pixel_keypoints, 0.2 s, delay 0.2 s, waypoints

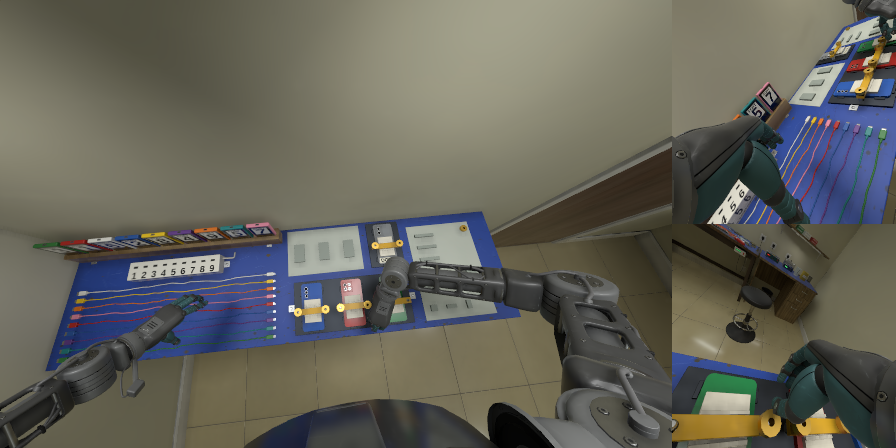R 146 304 757, 0 37 93, -31 88 -35, 23, tips 18 33 123, 24 71 125, 6 71 125, -10 40 66. L -423 283 650, 0 37 93, -44 84 -33, 96, tips 15 12 123, 21 -106 124, 4 -106 125, -13 -107 122. Base. Head -9 69. Camera 864, 0 -36 -93

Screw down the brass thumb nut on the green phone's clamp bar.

R548623513543611514539635510t493487502i500500500m500500500r500500500 L324646499341673500367615499 B500500500 E499500
